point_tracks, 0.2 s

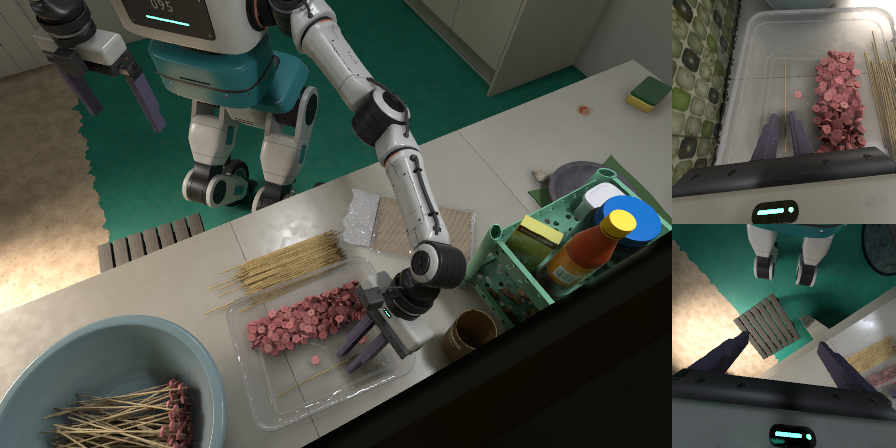R -392 -203 753, 1 51 86, 95 27 -18, 128. L 24 238 716, -47 69 55, -55 -72 43, 20. Camera 757, -1 -51 -86
0: (90.4, 58.6, 0.650)
1: (91.4, 105.3, 0.766)
2: (159.3, 123.1, 0.740)
10: (384.6, 319.2, 0.650)
11: (342.0, 347.5, 0.724)
12: (354.9, 367.1, 0.707)

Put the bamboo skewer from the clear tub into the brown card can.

0: (90.4, 58.7, 0.649)
1: (91.4, 105.3, 0.766)
2: (159.3, 123.2, 0.740)
10: (384.5, 319.5, 0.650)
11: (345.1, 352.4, 0.721)
12: (351.6, 362.3, 0.712)
